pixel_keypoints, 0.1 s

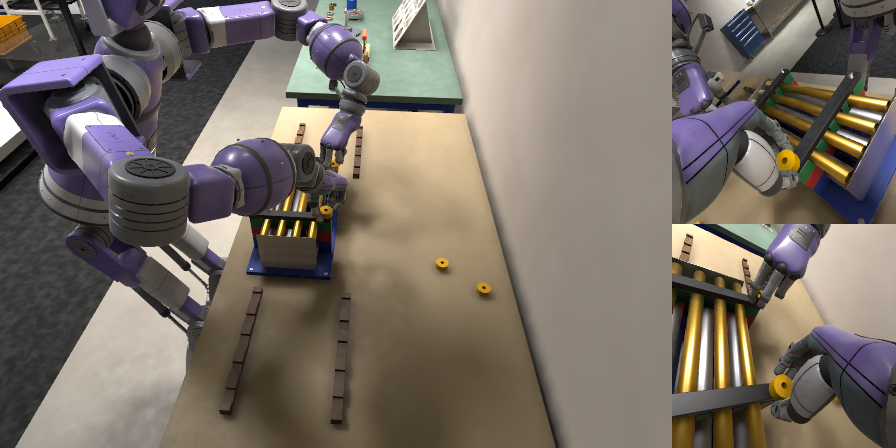R -22 -29 975, 0 73 68, 66 -51 55, 32, tips 11 23 124, 26 69 126, 8 71 126, -10 42 57. L -6 -151 1106, 0 73 68, 53 -58 62, 20, tips 16 -29 124, 24 -65 126, 6 -63 124, -10 -43 56. Base. Camera 784, 0 -73 -68

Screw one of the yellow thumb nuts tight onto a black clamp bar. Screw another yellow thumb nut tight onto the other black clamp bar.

R488415500479490497499469503t503494500i498507500m499504500r500500504 L496349500499407496494414505t493472488i497519493m500512494r500500500
